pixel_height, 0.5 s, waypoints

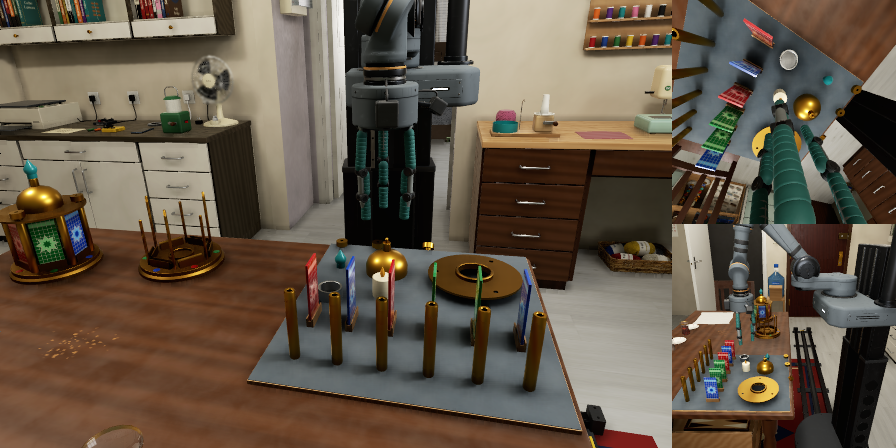R 72 254 701, 0 100 1, -84 0 54, 56. Base. Camera 430, -1 37 93, 100 4 0

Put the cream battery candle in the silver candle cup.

R381262073499501500500 B500500500
